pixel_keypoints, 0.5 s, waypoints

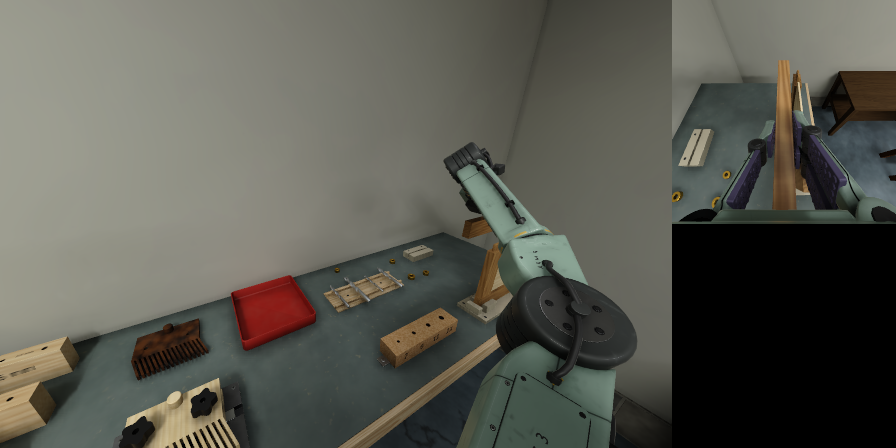R 453 -21 663, 67 46 57, 48 32 -82, 19. Base. Camera 1372, 0 -93 -37

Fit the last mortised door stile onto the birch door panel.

R674459504680490493687493516 B500500500
